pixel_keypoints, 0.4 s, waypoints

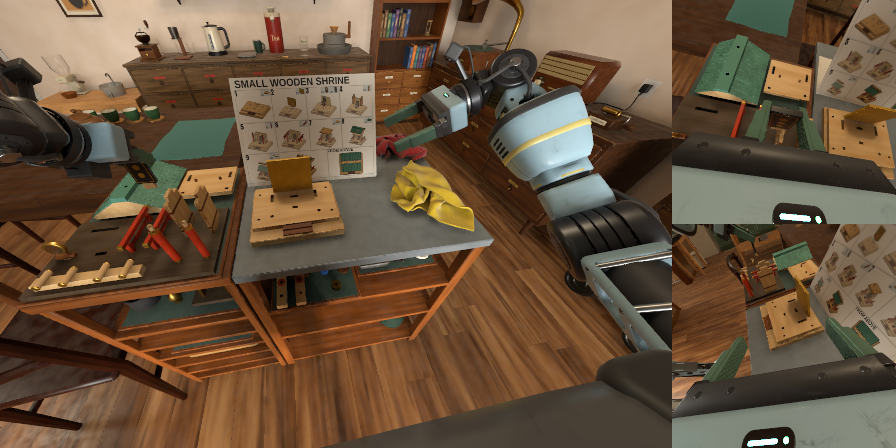R 124 -194 472, -89 32 31, -2 -71 70, 110. L -377 -121 416, -14 -10 98, 98 -13 13, 35. Base. Head -10 46. Camera 1233, 0 -69 -72

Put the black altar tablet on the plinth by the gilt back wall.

R617320501564383501552344501 L354349633388378591378379602 B500500500
